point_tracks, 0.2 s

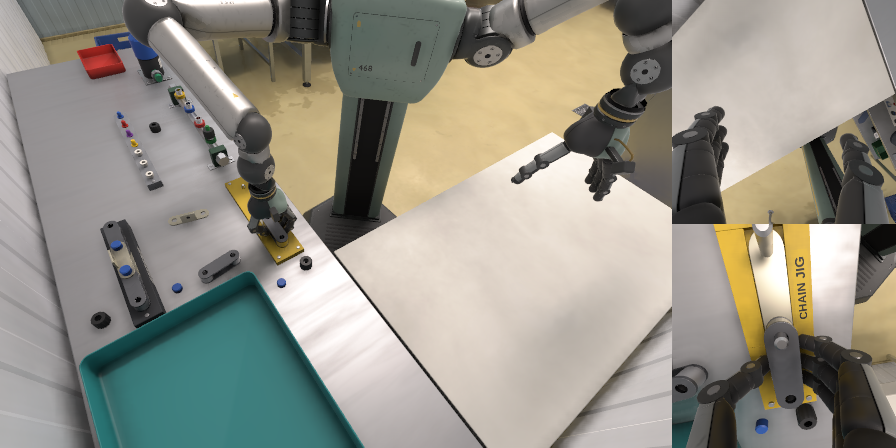R -164 11 897, 0 56 83, 85 -43 29, 25, tips 0 -22 143, 23 23 146, 0 21 145, -23 22 145. L 432 -83 662, -6 60 80, -99 -11 1, 126, tips 0 76 145, 23 -74 147, 0 -74 147, -23 -74 147. Base. Camera 765, 6 -60 -80
0: (264.7, 198.6, 0.798)
1: (264.8, 230.8, 0.890)
2: (280.4, 223.3, 0.903)
3: (0.000, -0.022, 0.143)
4: (0.023, 0.023, 0.146)
5: (0.000, 0.021, 0.145)
6: (-0.023, 0.022, 0.145)
10: (599.6, 130.0, 0.567)
11: (519.9, 176.2, 0.663)
12: (594.9, 184.7, 0.662)
13: (0.000, 0.076, 0.145)
14: (0.023, -0.074, 0.147)
15: (0.000, -0.074, 0.147)
16: (-0.023, -0.074, 0.147)
base: (0.000, 0.000, 0.000)

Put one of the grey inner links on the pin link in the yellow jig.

0: (264.8, 198.8, 0.799)
1: (261.6, 232.3, 0.889)
2: (283.5, 221.8, 0.907)
3: (0.000, -0.032, 0.145)
4: (0.023, 0.027, 0.146)
5: (0.000, 0.029, 0.147)
6: (-0.023, 0.030, 0.146)
10: (599.7, 129.9, 0.566)
11: (520.0, 176.1, 0.663)
12: (595.0, 184.6, 0.662)
